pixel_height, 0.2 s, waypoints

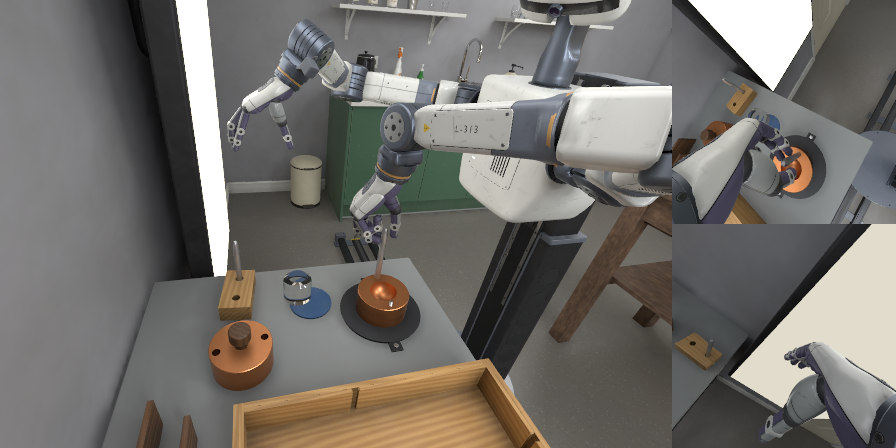R -143 256 709, 0 100 0, -97 0 -23, 96, tips 15 -12 123, 21 106 124, 4 106 125, -13 107 122, -28 104 102. L 119 357 535, 43 90 -1, 87 -42 -24, 17, tips 15 -31 124, 23 -63 125, 6 -63 125, -10 -40 66, -21 -39 59. Camera 529, 4 54 84, 100 -7 0

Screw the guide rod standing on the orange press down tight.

R262144272 L384232172500438500500t500500500i500500500m500500500r500500500l500500500
